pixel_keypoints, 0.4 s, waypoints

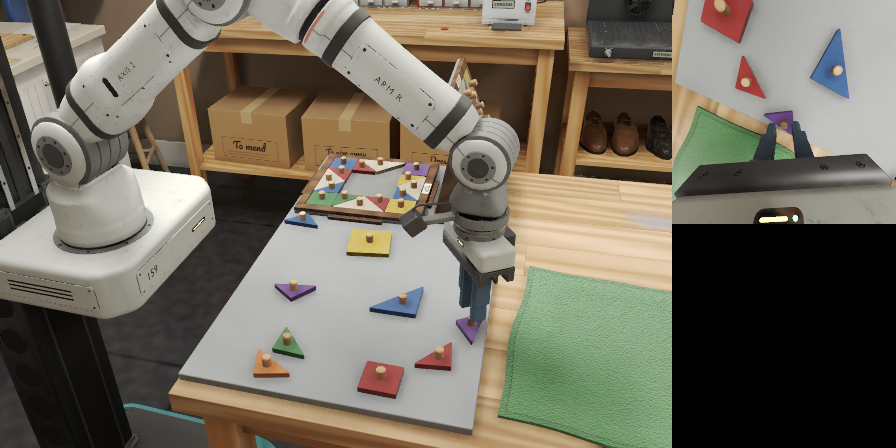R 184 109 866, 5 85 52, -27 -49 83, 22. Base. Camera 1504, -5 -85 -52

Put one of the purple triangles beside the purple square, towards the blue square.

R640522510 B500500500
